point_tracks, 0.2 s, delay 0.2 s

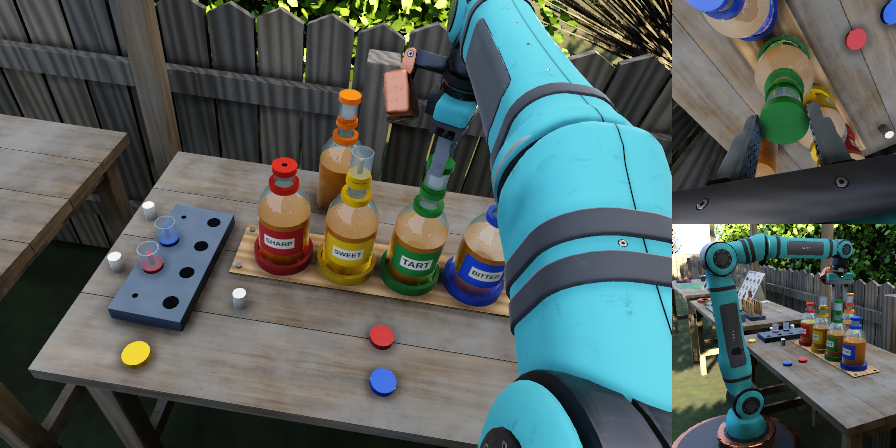R 172 -103 709, -9 72 69, -46 59 -67, 43. Camera 691, 9 -72 -69
0: (462.7, 90.8, 0.627)
1: (447.0, 150.3, 0.730)
2: (435.3, 169.3, 0.689)

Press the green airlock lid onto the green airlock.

0: (463.3, 89.7, 0.625)
1: (448.4, 147.6, 0.734)
2: (434.4, 170.5, 0.683)
